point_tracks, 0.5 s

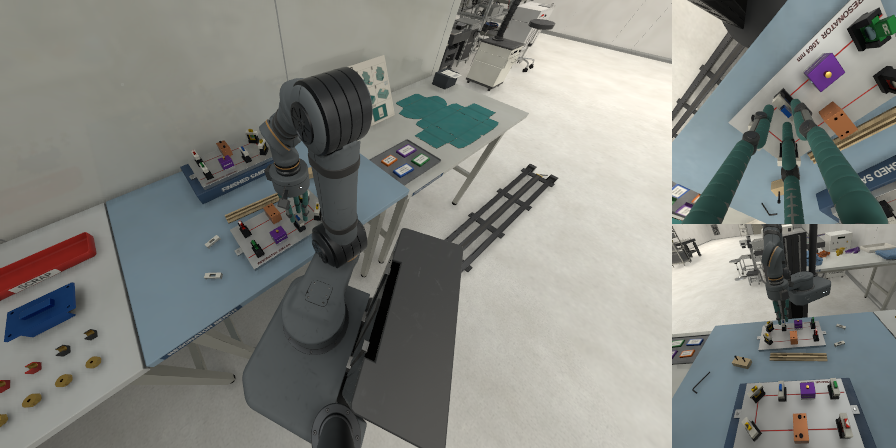R -124 -29 741, 0 58 81, -79 50 -36, 33. Base. Camera 665, 0 -58 -81
0: (292.1, 188.5, 0.643)
1: (304.3, 210.3, 0.750)
2: (290.7, 218.0, 0.731)
base: (0.000, 0.000, 0.000)

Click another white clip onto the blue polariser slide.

0: (290.9, 187.1, 0.637)
1: (303.4, 209.3, 0.744)
2: (289.8, 217.0, 0.725)
